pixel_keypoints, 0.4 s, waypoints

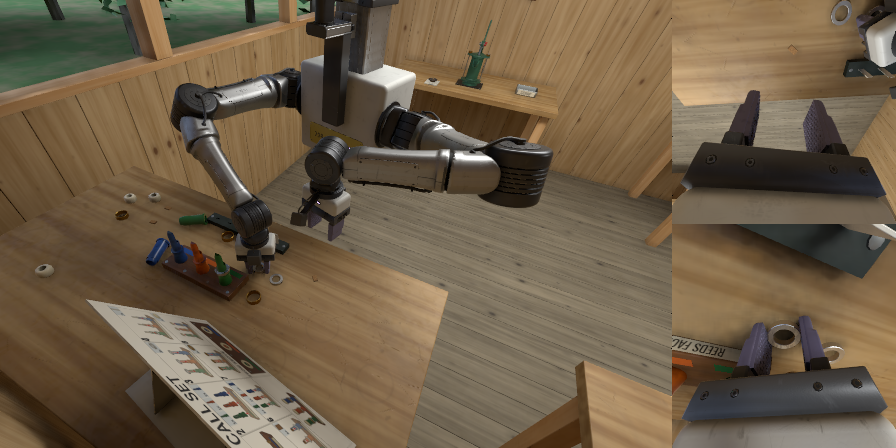R -210 114 867, -6 74 67, 100 0 9, 34. L -26 6 726, -6 74 67, -75 -47 46, 51. Base. Camera 692, 6 -74 -67

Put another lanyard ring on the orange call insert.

R406469408404523420422526415 L486443507 B500500500
